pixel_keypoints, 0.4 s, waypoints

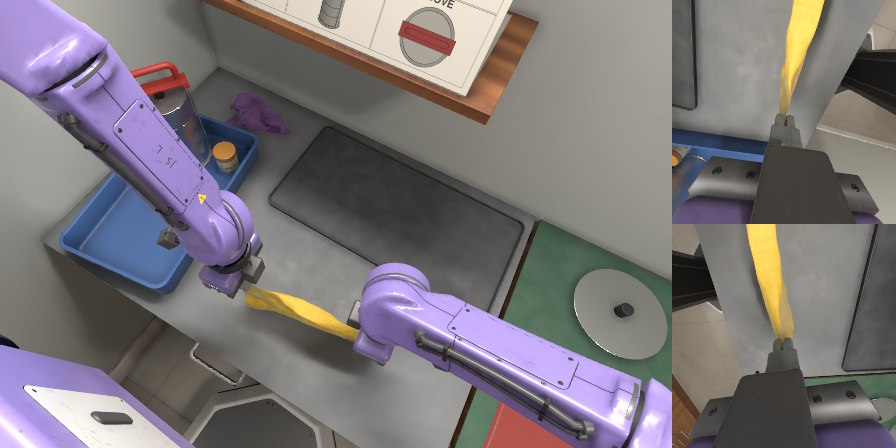R 58 184 641, -5 44 89, 39 -81 42, 2. L -159 97 675, -4 45 89, -39 81 -43, 2. Base. Camera 798, 4 -45 -89

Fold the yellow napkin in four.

R545639458532673467536658464 L387530465400581471405568468 B500500500
